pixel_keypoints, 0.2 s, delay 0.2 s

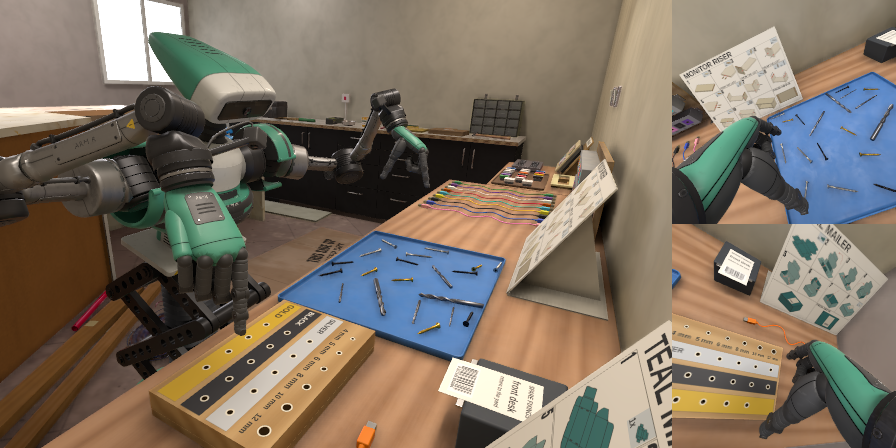R -146 90 505, -17 87 46, 62 46 -64, 72, tips 15 -12 123, 16 106 124, 6 43 74, -10 40 66, -21 39 60. L 180 -117 1063, -20 97 11, -90 -23 38, 72, tips 15 12 123, 16 -106 124, 6 -44 74, -10 -40 67, -22 -39 60. Base. Camera 426, 4 -95 -32

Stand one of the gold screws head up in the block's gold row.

R386478499368578497398638503t500500500i500500500m500500500r500500500l500500500 L580364438553433450589443442t500500500i500500500m500500500r500501499l500500500 B500500500
